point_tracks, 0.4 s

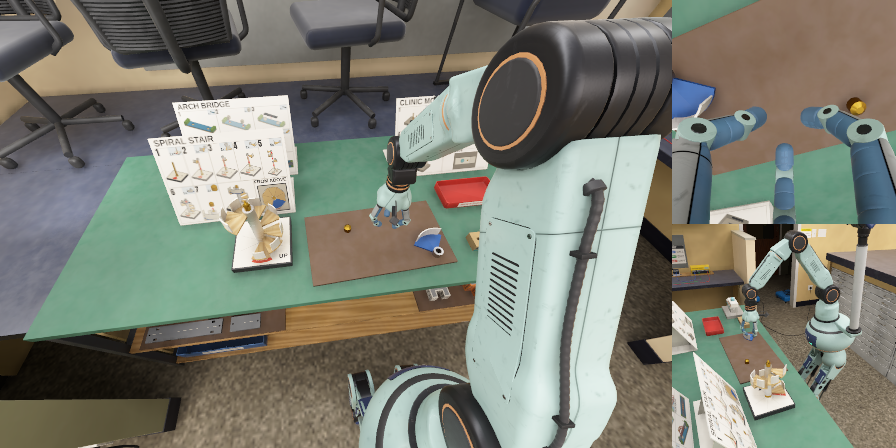R 156 -12 739, 0 58 81, -78 -51 36, 36, tips 0 -26 147, 22 13 147, -22 13 146. Base. Camera 726, 0 -58 -81
0: (394.0, 192.2, 0.642)
1: (394.1, 223.8, 0.729)
2: (378.4, 214.7, 0.749)
3: (0.000, -0.026, 0.147)
4: (0.022, 0.013, 0.147)
5: (-0.022, 0.013, 0.146)
base: (0.000, 0.000, 0.000)

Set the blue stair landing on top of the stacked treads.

0: (430.1, 195.5, 0.680)
1: (423.7, 227.0, 0.763)
2: (412.5, 214.8, 0.792)
